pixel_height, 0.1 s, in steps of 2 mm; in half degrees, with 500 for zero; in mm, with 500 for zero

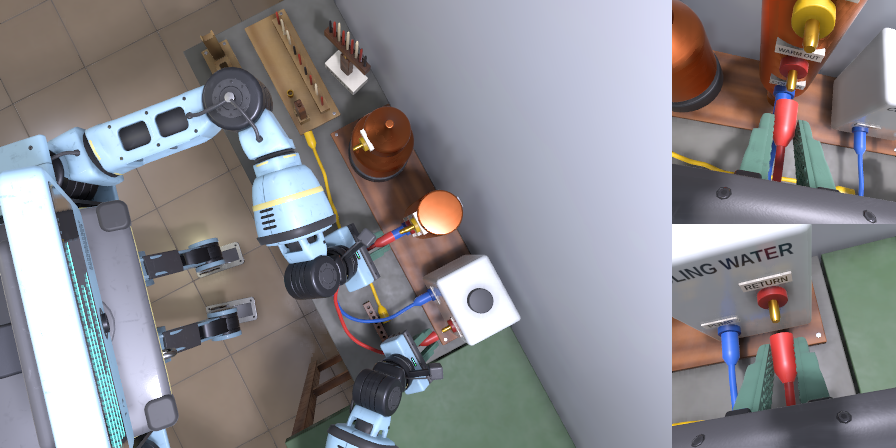R 196 1067 -183, 59 74 32, 48 0 -88, 20. L 84 974 22, 60 74 30, 45 0 -89, 20. Camera 2004, 0 100 6, 100 0 0

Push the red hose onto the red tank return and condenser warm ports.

R429338469500500500481 L380241515500501500480
